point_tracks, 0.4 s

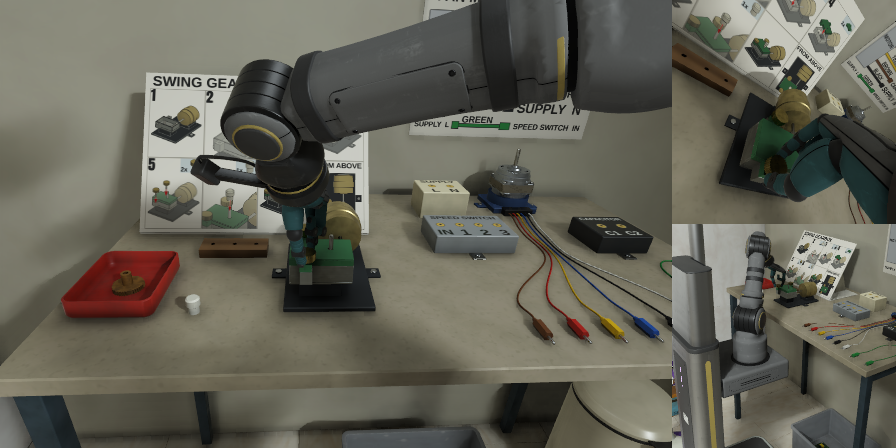R -38 36 489, -4 90 42, 35 -38 85, 10, tips 12 23 104, 14 53 105, 6 37 52. Base. Camera 1179, 4 -90 -42
0: (306.3, 159.0, 0.438)
1: (300.4, 256.5, 0.476)
2: (310.2, 246.1, 0.502)
3: (0.012, 0.023, 0.104)
4: (0.014, 0.053, 0.105)
5: (0.006, 0.037, 0.052)
base: (0.000, 0.000, 0.000)

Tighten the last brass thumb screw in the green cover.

0: (306.3, 158.9, 0.438)
1: (301.3, 254.6, 0.480)
2: (308.8, 247.8, 0.497)
3: (0.018, 0.050, 0.094)
4: (0.018, 0.027, 0.092)
